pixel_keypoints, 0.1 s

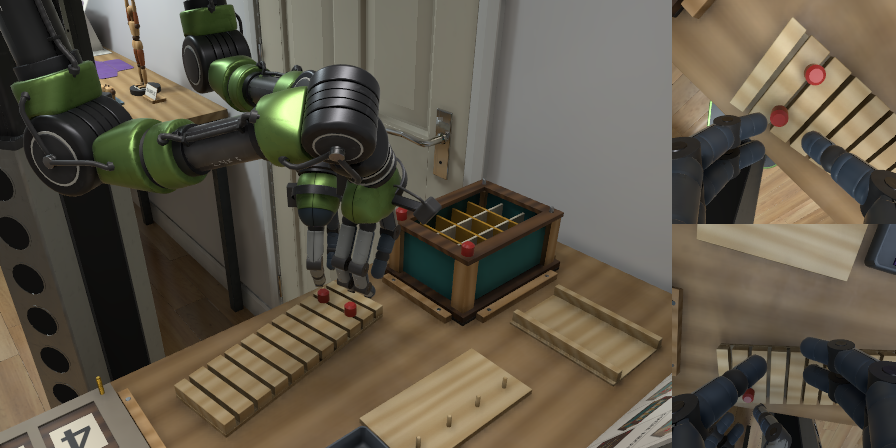R 42 64 746, -1 88 47, -54 39 -74, 25, tips 0 -21 145, 12 20 146, -12 21 146. L -21 63 874, 3 87 50, -13 49 -86, 26, tips 0 22 145, 12 -21 147, -12 -21 147. Base. Camera 566, -2 -87 -49

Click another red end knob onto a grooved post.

R507472478515590482493619476t500500500i500501500m500500500 L481464507482586505487560505t500500500i500500500m500500500 B500500500
